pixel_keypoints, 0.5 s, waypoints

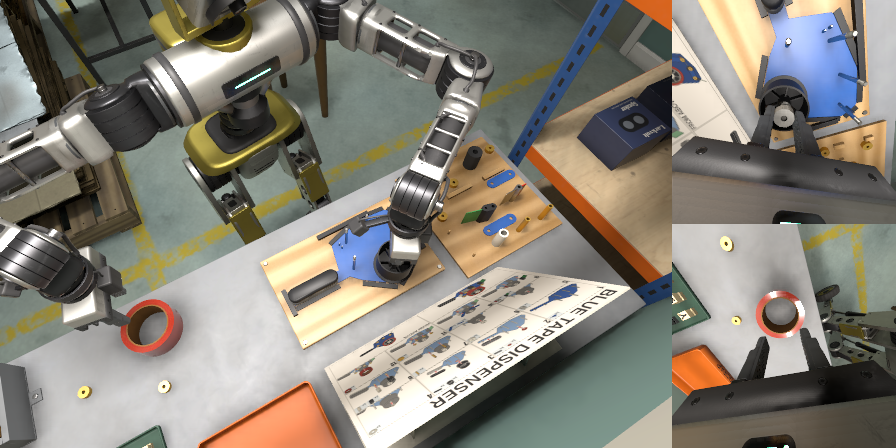R -371 140 679, 3 46 89, -36 -82 44, 44. L 121 54 780, 1 46 89, 8 -88 46, 27. Base. Camera 1659, -3 -46 -89

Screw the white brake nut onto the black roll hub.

R241586500 L568497500569535490551544510 B500500500
